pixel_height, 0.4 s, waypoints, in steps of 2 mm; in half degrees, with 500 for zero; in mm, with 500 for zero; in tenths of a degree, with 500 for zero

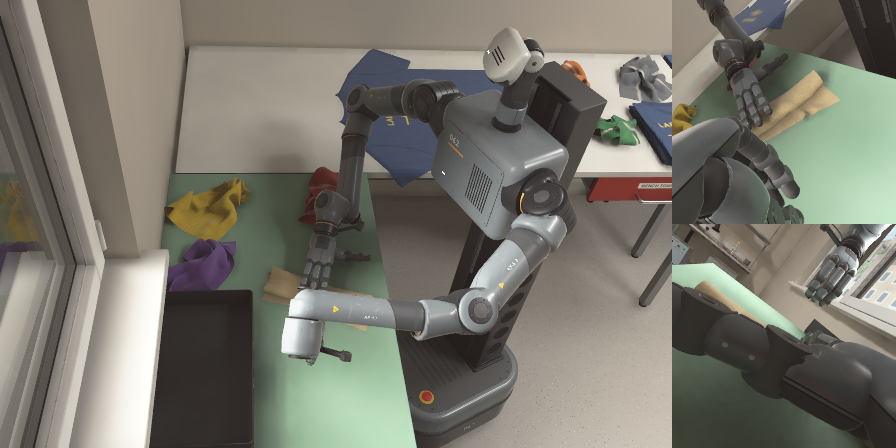R 69 1379 1105, -7 90 -42, -17 -43 -89, 96, tips 124 1 32, 33 143 96, 6 153 101, -22 145 97. L 44 1250 808, -1 100 -4, -11 -4 -99, 7, tips 17 -35 124, 25 -58 125, 6 -58 124, -14 -59 121. Base. Camera 2133, 6 72 70, 100 -8 0

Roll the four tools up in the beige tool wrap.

R320287374500502500500t500500500i501501499m500499500r500500500 L311354442499500500500t501501500i500499500m500500500r500501500
